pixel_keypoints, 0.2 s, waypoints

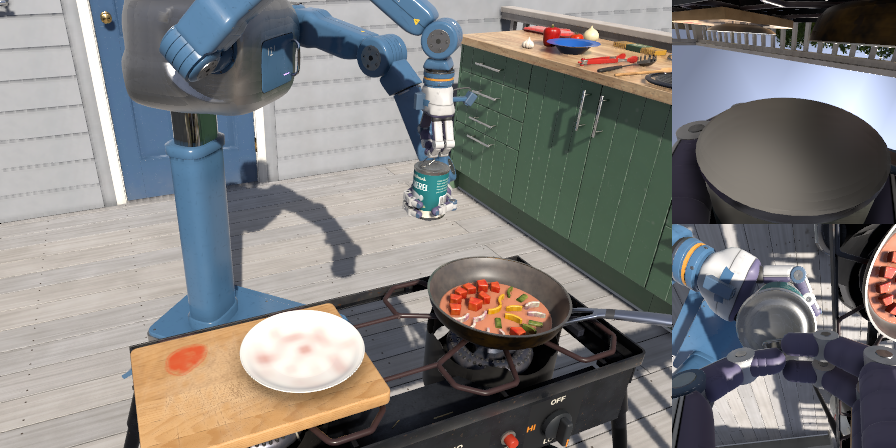R 200 -143 1160, 0 89 46, 26 44 -86, 0, tips 0 -8 126, 12 6 128, -12 6 129. L 188 -31 1181, -29 43 -86, 96 13 -25, 18, tips 0 24 142, 12 -10 143, -12 -10 143. Camera 1394, 0 -89 -46

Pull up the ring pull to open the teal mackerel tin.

R599309500589387516598402482t500474503i500526502m500526502 L594445500591478501581475498t500473489i500515495m500514495
